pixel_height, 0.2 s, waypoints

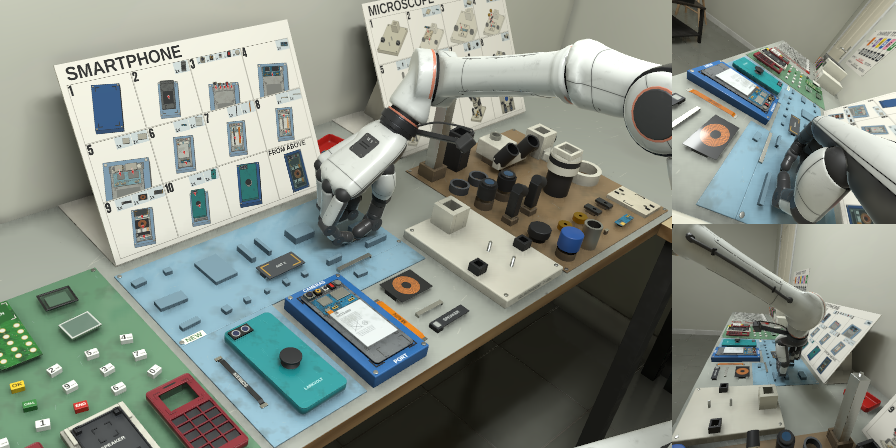R 105 737 1023, 0 100 0, -83 0 -56, 0, tips 24 55 155, 26 78 157, 10 61 97, -14 57 87, -30 57 78. Base. Camera 740, 6 57 82, 99 -11 0

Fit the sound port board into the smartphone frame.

R350235011500500500500t500504499i501497498m500500499r499502498l500500499 B500500500
